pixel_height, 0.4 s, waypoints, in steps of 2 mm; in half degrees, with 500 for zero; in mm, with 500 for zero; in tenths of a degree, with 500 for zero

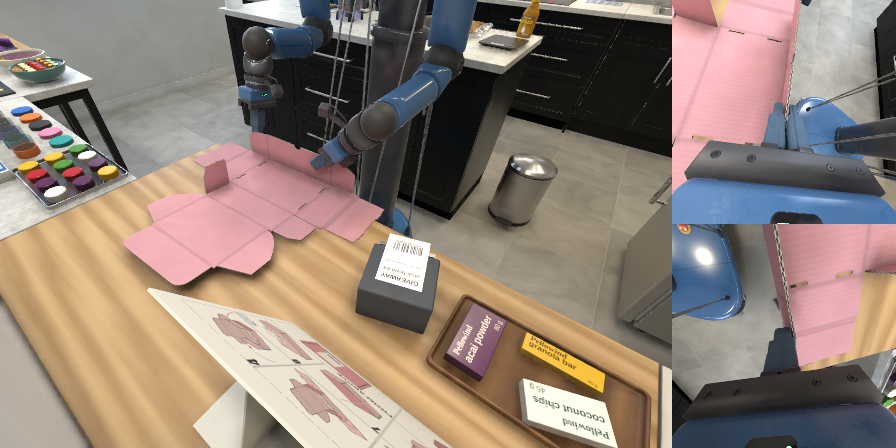R -217 428 849, -12 98 -17, -57 -21 -80, 0. L -38 439 709, -59 70 41, 58 0 82, 7. Base. Camera 1293, 1 68 74, 100 -2 0

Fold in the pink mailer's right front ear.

R249139433500500500500 L317162426500500500493 B500500500
